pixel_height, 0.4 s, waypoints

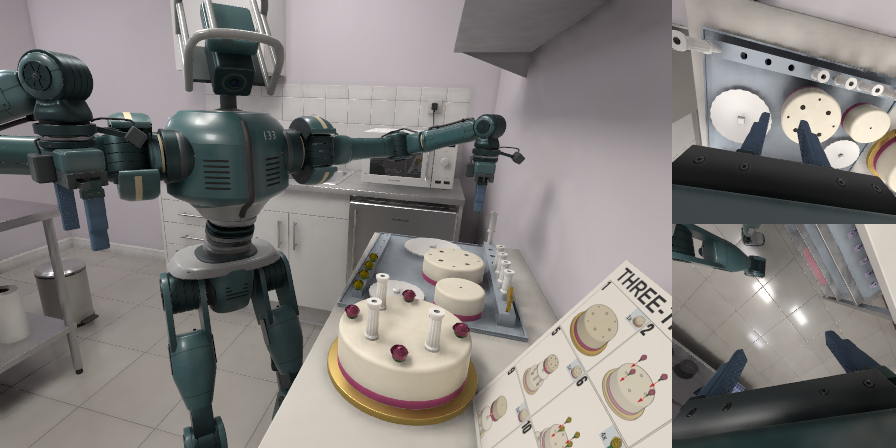R -361 185 511, 0 100 0, 76 0 -64, 110. L 397 243 979, 0 100 -1, -29 -1 -96, 40. Base. Camera 438, 1 30 95, 100 -4 0

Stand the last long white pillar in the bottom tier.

R083230252 L495196191500501499500 B500500500
